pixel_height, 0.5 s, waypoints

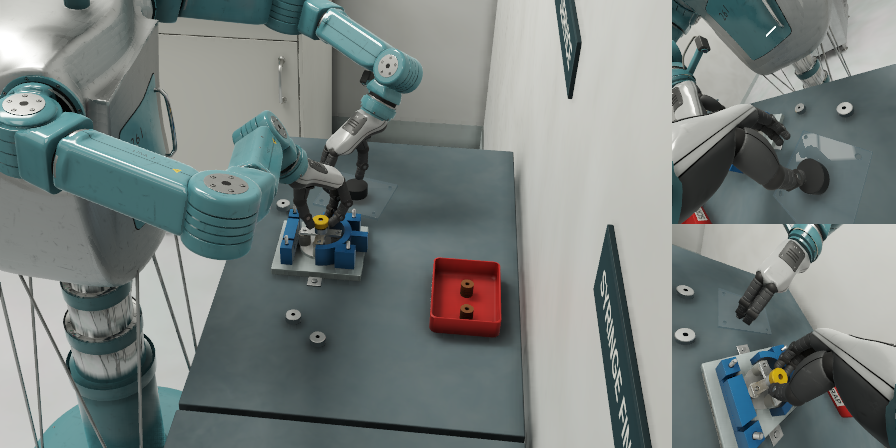R -25 988 1309, -1 100 0, 91 1 42, 20, tips 15 30 124, 24 65 125, 6 65 125. L 19 1009 1458, 0 100 0, 79 0 62, 52, tips 15 -14 124, 23 -80 126, 6 -80 125. Base. Camera 1062, 0 61 80, 100 0 0

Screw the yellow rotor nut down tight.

R320218075500590499485t502515496i499493498m500493497 L344179053500500500499t500500500i500500500m500500500
